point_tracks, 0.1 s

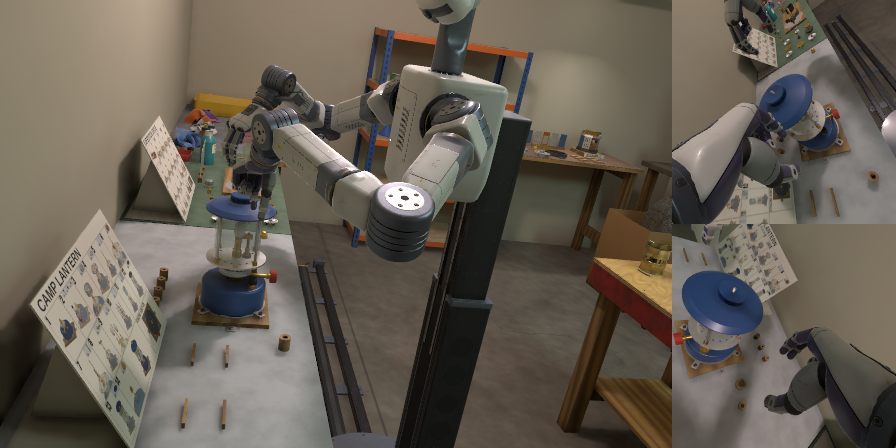R -239 -173 1524, -16 92 35, -66 16 -73, 65, tips 16 7 125, 23 87 125, 7 87 125, -10 40 66, -21 40 59. L -166 -32 1239, -15 93 33, 39 37 -85, 27, tips 15 -18 125, 15 -76 125, 6 -43 74, -10 -40 66, -21 -39 60. Base. Camera 1538, 15 -93 -33
0: (247.8, 110.6, 1.482)
1: (255.2, 155.2, 1.555)
2: (229.8, 157.7, 1.493)
3: (0.016, 0.007, 0.125)
4: (0.023, 0.087, 0.125)
5: (0.007, 0.087, 0.125)
6: (-0.010, 0.040, 0.066)
7: (-0.021, 0.040, 0.059)
10: (262.6, 152.6, 1.199)
11: (259.6, 211.7, 1.219)
12: (253.5, 204.0, 1.259)
13: (0.015, -0.018, 0.125)
14: (0.015, -0.076, 0.125)
15: (0.006, -0.043, 0.074)
16: (-0.010, -0.040, 0.066)
17: (-0.021, -0.039, 0.060)
base: (0.000, 0.000, 0.000)

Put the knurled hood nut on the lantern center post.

0: (247.8, 110.6, 1.485)
1: (255.2, 155.1, 1.557)
2: (229.8, 157.6, 1.495)
3: (0.015, 0.007, 0.125)
7: (-0.022, 0.040, 0.058)
10: (262.6, 152.3, 1.201)
11: (259.5, 211.3, 1.221)
12: (253.5, 203.7, 1.261)
13: (0.015, -0.019, 0.125)
16: (-0.010, -0.040, 0.067)
base: (0.000, -0.001, 0.000)
